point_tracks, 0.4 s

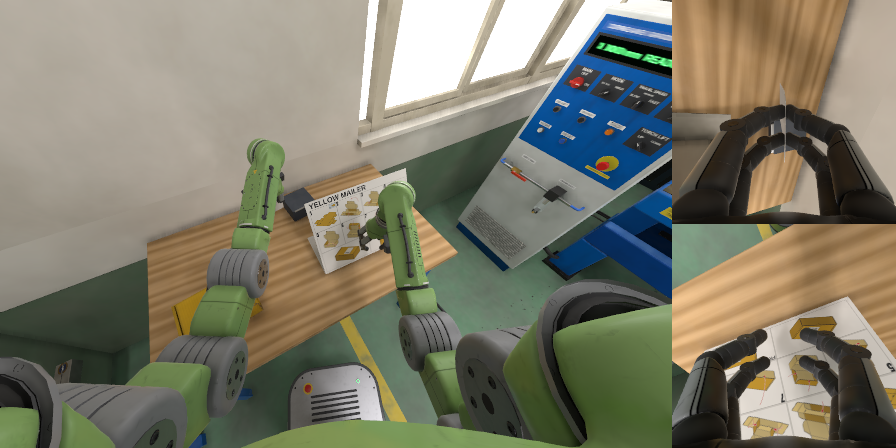R 127 63 761, -8 49 87, -99 6 -13, 35, tips 18 -26 146, 18 26 146, -18 26 146, -18 -25 146. L -233 -91 816, -20 35 92, -56 -81 18, 0, tips 19 6 146, 18 -4 145, -18 -4 144, -18 6 145. Base. Head -7 53. Camera 825, 0 -60 -80
0: (381.7, 224.4, 0.657)
1: (380.2, 241.0, 0.765)
2: (364.4, 242.1, 0.758)
3: (0.018, -0.026, 0.146)
4: (0.018, 0.026, 0.146)
5: (-0.018, 0.026, 0.146)
6: (-0.018, -0.025, 0.146)
10: (268.7, 181.0, 0.706)
11: (269.6, 195.9, 0.818)
12: (272.3, 200.3, 0.814)
13: (0.019, 0.006, 0.146)
14: (0.018, -0.004, 0.145)
15: (-0.018, -0.004, 0.144)
16: (-0.018, 0.006, 0.145)
base: (0.000, 0.000, 0.000)
head: (-0.124, 0.921)

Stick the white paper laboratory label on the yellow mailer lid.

0: (381.8, 224.3, 0.658)
1: (380.3, 240.9, 0.766)
2: (364.5, 242.0, 0.759)
3: (0.018, -0.026, 0.147)
6: (-0.018, -0.026, 0.146)
10: (269.0, 180.9, 0.707)
11: (269.8, 195.9, 0.819)
12: (272.6, 200.2, 0.815)
13: (0.018, -0.021, 0.129)
14: (0.018, 0.029, 0.122)
15: (-0.018, 0.027, 0.124)
16: (-0.018, -0.029, 0.120)
base: (-0.062, 0.100, 0.023)
head: (-0.123, 0.921)
